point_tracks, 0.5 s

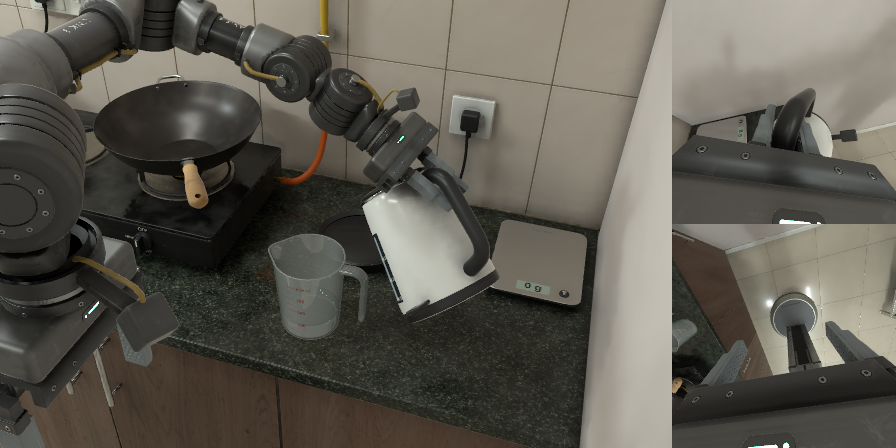R -178 134 522, 0 80 60, -33 57 -75, 110. L 166 -42 1019, 77 64 -2, -58 69 -43, 25. Camera 893, 0 -80 -60
0: (53.3, 284.1, 0.449)
1: (139.2, 344.5, 0.571)
2: (34.2, 481.1, 0.472)
10: (386.7, 140.1, 1.021)
11: (443.4, 204.1, 1.009)
12: (459.4, 183.1, 1.028)

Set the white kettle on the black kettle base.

0: (47.5, 285.1, 0.447)
1: (135.2, 345.2, 0.569)
2: (29.1, 482.7, 0.471)
10: (422.5, 121.3, 1.034)
11: (466.1, 186.6, 1.066)
12: (473.8, 177.4, 1.073)
